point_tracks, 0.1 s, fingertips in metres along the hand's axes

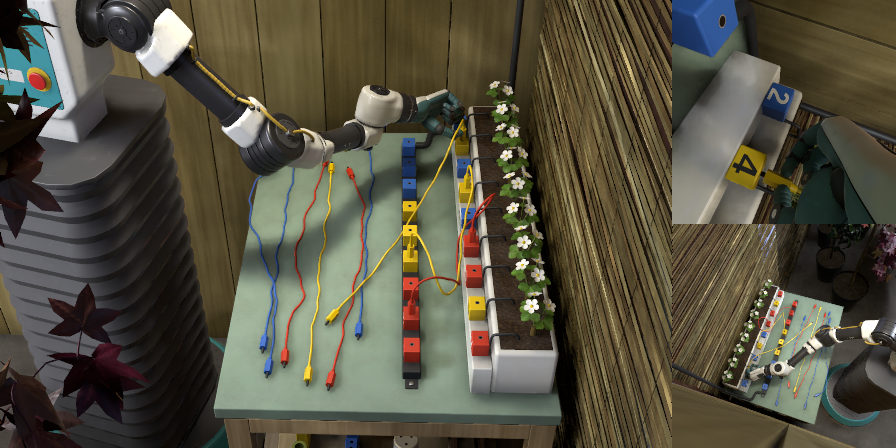R 284 -201 1947, 85 52 -3, 39 -59 70, 2, tips 16 34 108, 18 57 108, 7 45 63, -10 43 56, -22 41 51. Base. Camera 1242, -4 -76 -65
0: (417.8, 102.6, 1.951)
1: (463.2, 133.6, 1.940)
2: (466.1, 128.4, 1.955)
3 thumb: (0.016, 0.034, 0.108)
4 index: (0.018, 0.057, 0.108)
5 middle: (0.007, 0.045, 0.063)
6 ring: (-0.010, 0.043, 0.056)
7 little: (-0.022, 0.041, 0.051)
base: (0.000, 0.000, 0.000)

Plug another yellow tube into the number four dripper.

0: (417.3, 107.7, 1.957)
1: (462.6, 138.6, 1.947)
2: (465.2, 133.7, 1.961)
3 thumb: (0.020, 0.059, 0.090)
4 index: (0.024, 0.035, 0.092)
5 middle: (0.007, 0.045, 0.062)
6 ring: (-0.011, 0.042, 0.057)
7 little: (-0.021, 0.041, 0.051)
